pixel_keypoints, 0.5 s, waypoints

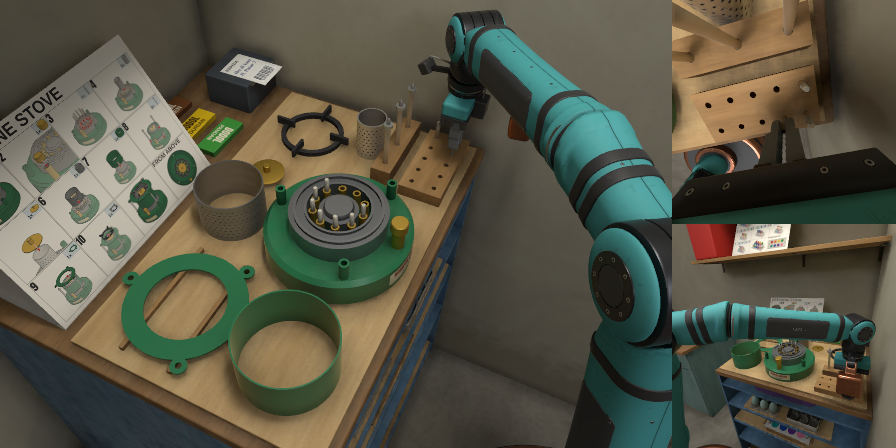R 231 -163 1140, 0 66 75, 44 -68 59, 6. Camera 827, 0 -66 -75

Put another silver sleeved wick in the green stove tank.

R626258447614345452617336450
